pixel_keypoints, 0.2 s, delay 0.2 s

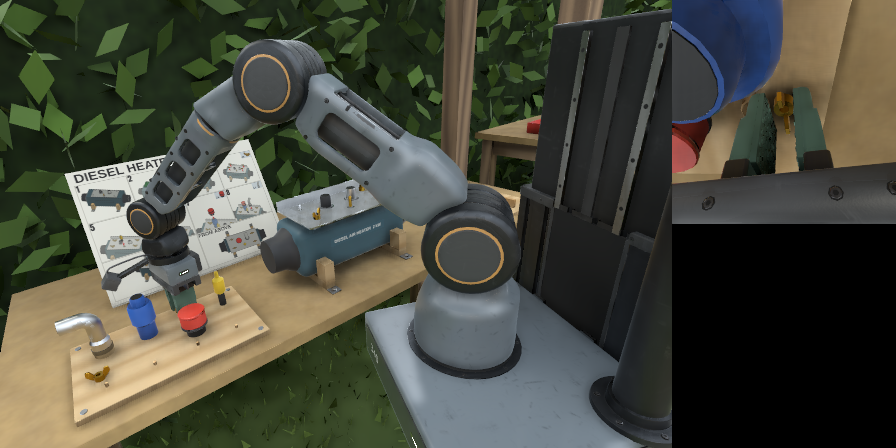R -297 154 725, 8 91 40, -73 -22 65, 17. Base. Camera 429, -8 -91 -40

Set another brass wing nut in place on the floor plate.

R332535500350619508345614493 B500500500
